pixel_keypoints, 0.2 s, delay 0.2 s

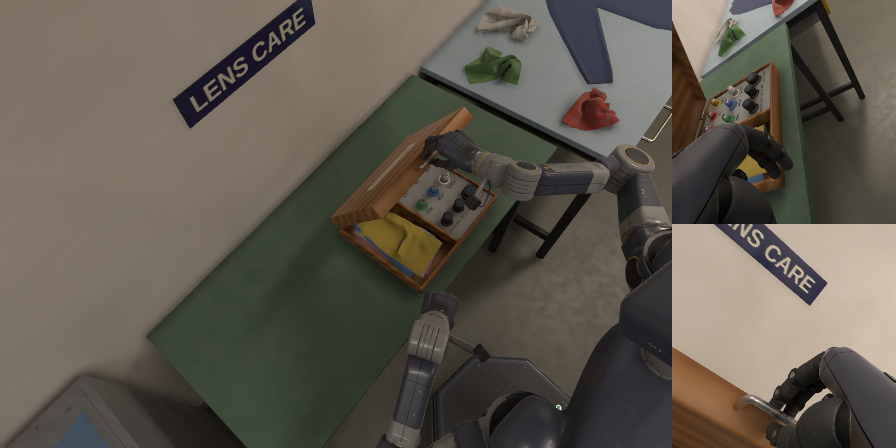R 231 -164 1079, -37 1 93, -62 -75 -24, 5, tips 15 37 125, 24 57 125, 6 56 125, -9 41 66, -21 39 60. L 257 231 1049, 11 47 87, -41 82 -39, 52, tips 15 -13 125, 24 -80 125, 6 -80 125, -10 -40 66, -21 -39 59. Base. Camera 1224, -11 -47 -87

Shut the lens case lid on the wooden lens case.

R628397503599412502595404504t500500500r500500500l500500500 L611619500601665499610620501t500500500i500501500m500500500r500500500l499500500 B500500500
